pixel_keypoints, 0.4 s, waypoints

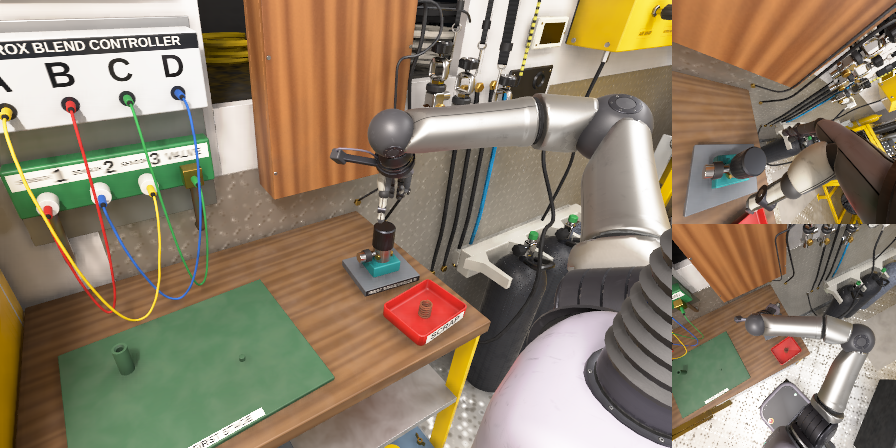R 101 -36 757, -3 84 54, 38 -49 78, 81, tips 13 -10 103, 20 88 105, 5 89 105, -8 33 55. Base. Camera 553, 3 -84 -54

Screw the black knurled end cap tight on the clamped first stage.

R579352415562470418575434427t500499500i500501500m500500501r500500500
